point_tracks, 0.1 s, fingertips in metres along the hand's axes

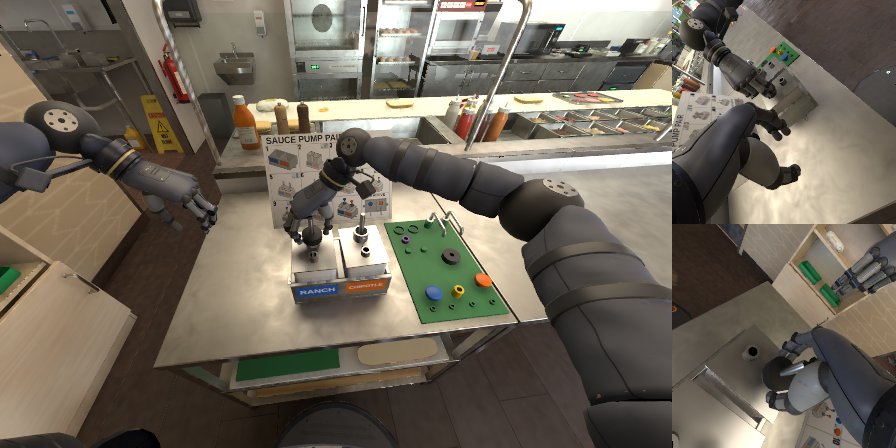R -57 24 541, 0 71 70, -95 23 -23, 52, tips 16 13 124, 24 80 125, 6 80 125, -10 41 66, -21 39 59. L -300 4 464, 0 72 70, -100 3 -3, 44, tips 15 -17 124, 23 -76 126, 6 -77 125, -10 -40 66, -21 -39 59. Base. Camera 562, 0 -71 -71
0: (306.8, 192.8, 0.456)
1: (325.5, 229.3, 0.549)
2: (296.7, 236.4, 0.532)
3 thumb: (0.016, 0.013, 0.124)
4 index: (0.024, 0.080, 0.125)
5 middle: (0.006, 0.080, 0.125)
6 ring: (-0.010, 0.041, 0.066)
7 little: (-0.021, 0.039, 0.059)
10: (158.4, 174.6, 0.380)
11: (174.3, 225.2, 0.463)
12: (206.0, 224.4, 0.465)
13 thumb: (0.015, -0.017, 0.124)
14 index: (0.023, -0.076, 0.126)
15 middle: (0.006, -0.077, 0.125)
16 ring: (-0.010, -0.040, 0.066)
17 little: (-0.021, -0.039, 0.059)
base: (0.000, 0.000, 0.000)

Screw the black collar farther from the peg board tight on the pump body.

0: (306.4, 193.0, 0.456)
1: (322.0, 225.5, 0.558)
2: (299.3, 240.9, 0.523)
6 ring: (-0.010, 0.041, 0.065)
7 little: (-0.021, 0.040, 0.059)
10: (158.2, 175.1, 0.380)
11: (174.2, 225.6, 0.463)
12: (205.7, 224.7, 0.465)
16 ring: (-0.010, -0.040, 0.065)
